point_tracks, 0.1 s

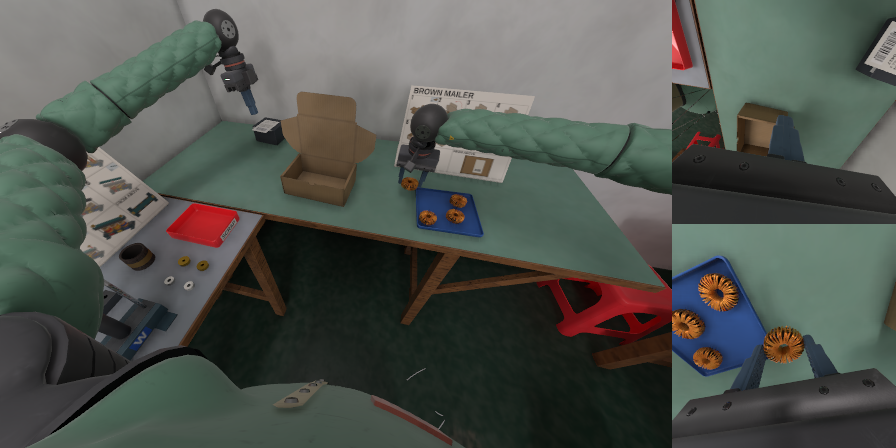R 247 -142 742, 6 54 84, -95 -23 22, 53. L -281 -387 763, 17 70 70, 30 -71 64, 0. Base. Camera 551, 0 -67 -75
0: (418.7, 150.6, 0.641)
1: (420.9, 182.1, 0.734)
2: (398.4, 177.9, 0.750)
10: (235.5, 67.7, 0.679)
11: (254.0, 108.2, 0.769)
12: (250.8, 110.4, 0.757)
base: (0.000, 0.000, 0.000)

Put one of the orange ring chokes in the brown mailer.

0: (399.0, 144.1, 0.642)
1: (402.1, 176.1, 0.736)
2: (382.9, 172.5, 0.750)
10: (235.6, 67.7, 0.679)
11: (254.1, 108.1, 0.769)
12: (250.8, 110.4, 0.756)
base: (0.000, 0.000, -0.001)
